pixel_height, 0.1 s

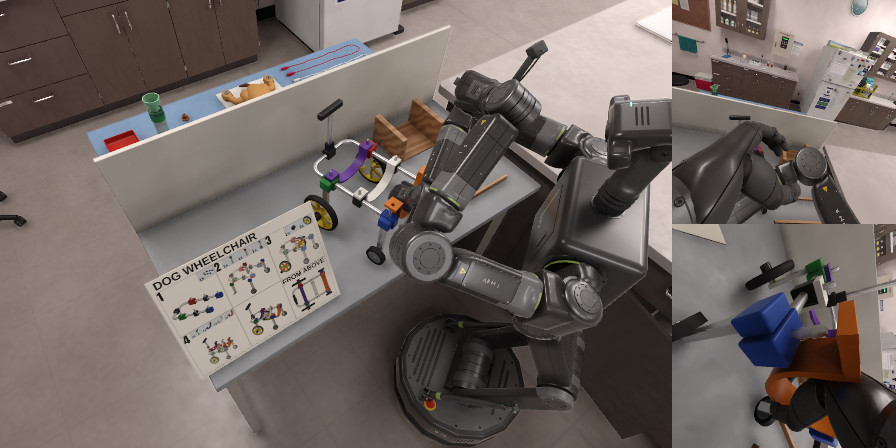R 252 1036 828, 38 87 32, -77 10 63, 31, tips 14 23 124, 24 67 125, 6 71 125, -10 43 56, -22 42 51. L 350 581 803, 50 61 61, 77 0 -64, 48, tips 15 -15 124, 24 -79 125, 6 -79 126, -10 -40 66, -22 -39 60. Base. Camera 1179, 3 81 59, 100 -3 0

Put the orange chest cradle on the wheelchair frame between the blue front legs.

R404208137500500500485t501527491i498489497m500486496r500500500l500500500 L483090597500500500501t500500500i500500500m500500500r500500500l500500500 B500500500
